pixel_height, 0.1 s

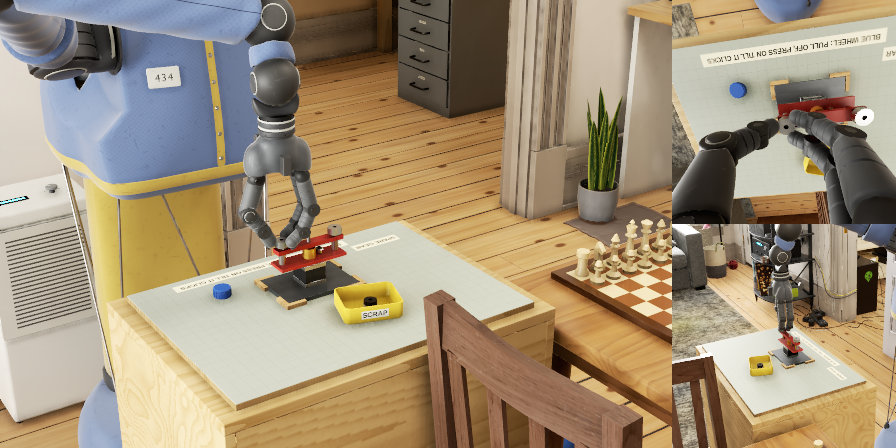R -105 772 1690, -1 100 -1, 93 1 37, 11, tips 0 -18 177, 15 16 178, -15 16 178. Camera 894, -1 41 91, 100 1 0

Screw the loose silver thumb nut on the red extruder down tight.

R279233121500548499489t500507498i500496499m500495498
